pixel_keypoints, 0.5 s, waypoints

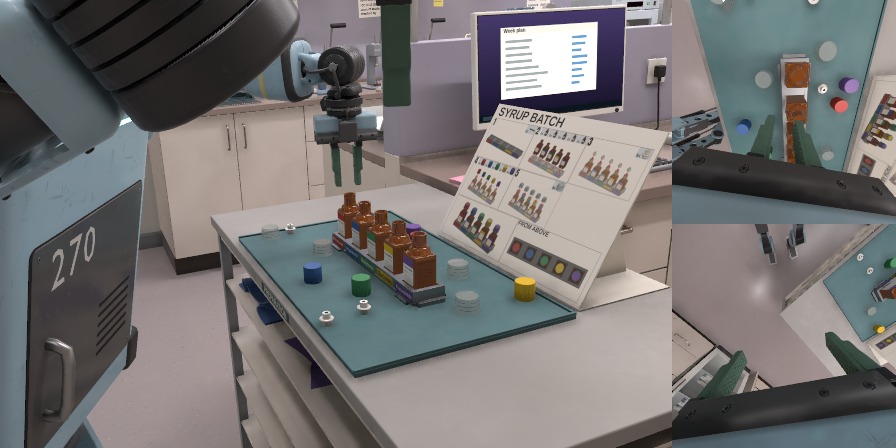R 52 -121 543, 5 95 31, 9 -31 95, 110. L 22 -85 1202, 6 95 30, 99 -10 11, 26. Base. Camera 457, -5 -95 -31

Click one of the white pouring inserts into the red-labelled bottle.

R557101500 L464331583480419574459419588 B500500500
